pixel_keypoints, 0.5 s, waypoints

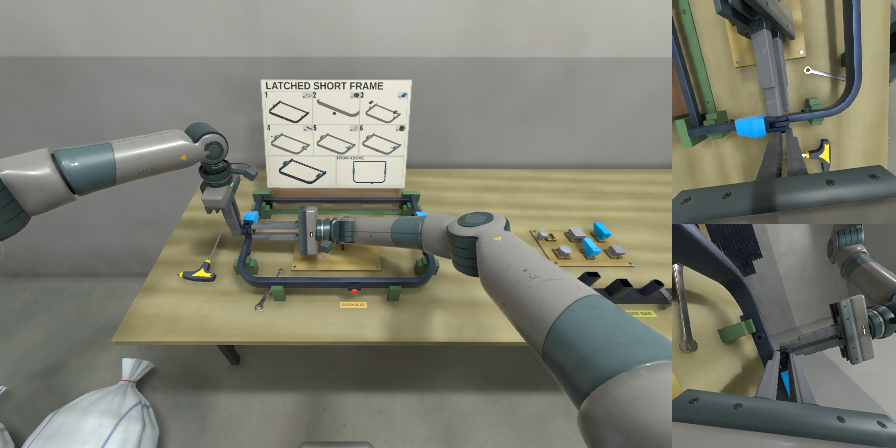R -218 19 763, -100 0 0, 0 -95 -32, 16. L -269 15 757, 0 71 71, 0 71 -71, 8. Base. Head 0 45. Camera 639, 0 -70 -71

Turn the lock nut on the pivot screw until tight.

R464509499421514496420504502 L389456501400511504402504497 B500500500
